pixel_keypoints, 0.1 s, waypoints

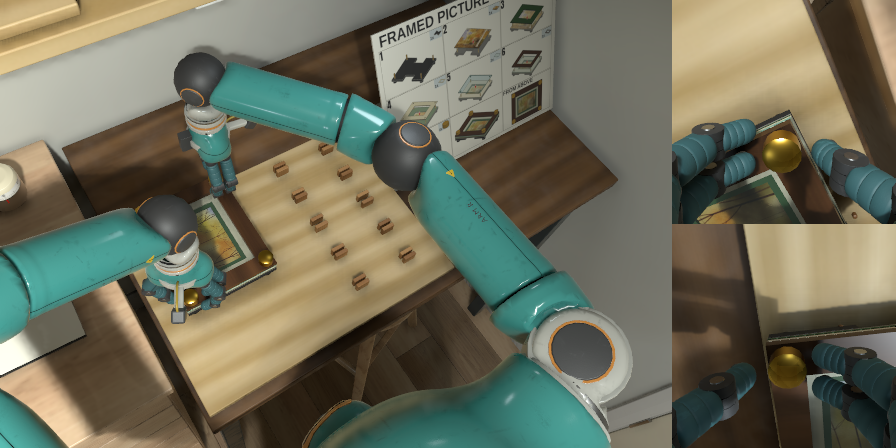R -209 -85 1001, -11 48 87, 49 79 -37, 35, tips 0 -26 146, 12 26 146, -12 25 147. L -226 112 895, -11 47 87, -99 1 -13, 35, tips 0 26 145, 12 -25 147, -12 -26 146. Base. Camera 1728, 10 -48 -87

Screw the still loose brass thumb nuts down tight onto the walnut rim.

R372363501369419494388435508t500506500i500489500m500493500 L344560499341618495366597504t500496499i500504499m500502500 B500500500
